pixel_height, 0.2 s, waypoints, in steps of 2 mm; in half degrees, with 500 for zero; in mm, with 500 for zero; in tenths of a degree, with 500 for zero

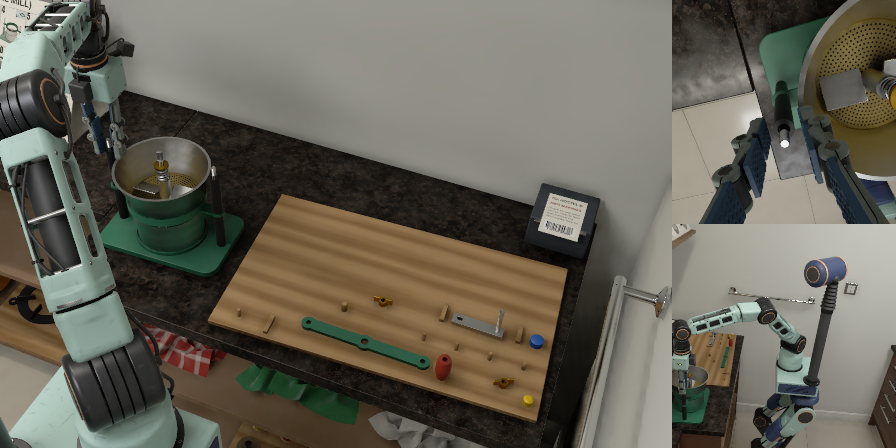R -400 992 1188, 2 100 -1, 94 -2 -34, 30. Base. Camera 2013, 2 71 71, 100 -2 0

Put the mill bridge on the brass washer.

R108143511500500500503 B500500500
